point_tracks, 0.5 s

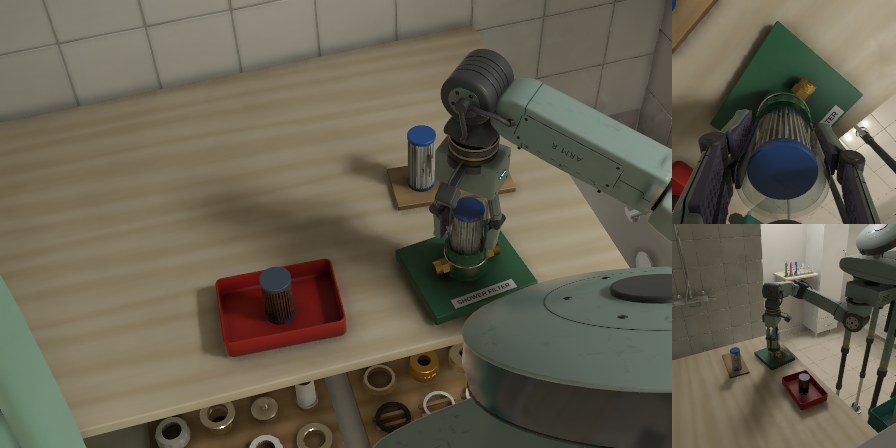R 183 6 1255, 6 69 72, 85 34 -40, 58. Camera 1021, -6 -69 -72
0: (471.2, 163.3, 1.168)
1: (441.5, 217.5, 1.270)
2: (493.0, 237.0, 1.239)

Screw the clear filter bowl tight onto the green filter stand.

0: (471.2, 164.1, 1.169)
1: (458.9, 211.4, 1.278)
2: (475.0, 244.4, 1.233)
